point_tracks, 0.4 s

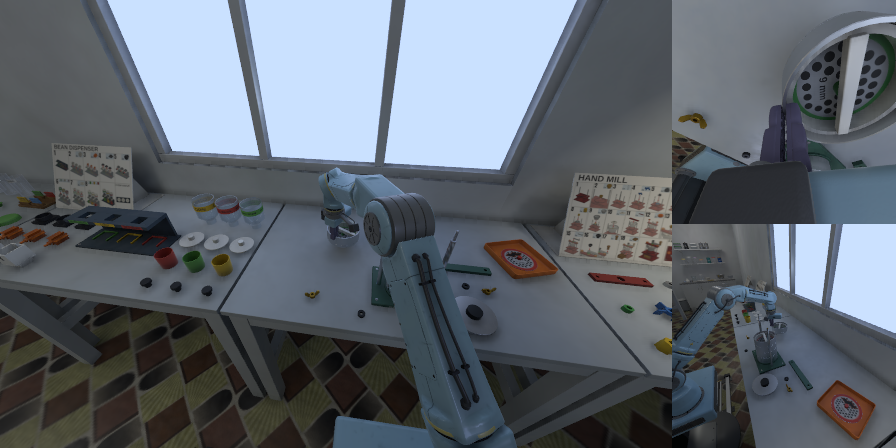R -7 39 792, -1 80 59, 58 -48 66, 3. Camera 601, 0 -80 -60
0: (333.2, 204.9, 0.721)
1: (331.0, 236.0, 0.784)
2: (334.8, 232.6, 0.800)

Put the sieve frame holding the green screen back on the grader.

0: (357.9, 191.1, 0.662)
1: (354.0, 225.9, 0.726)
2: (356.6, 222.6, 0.740)
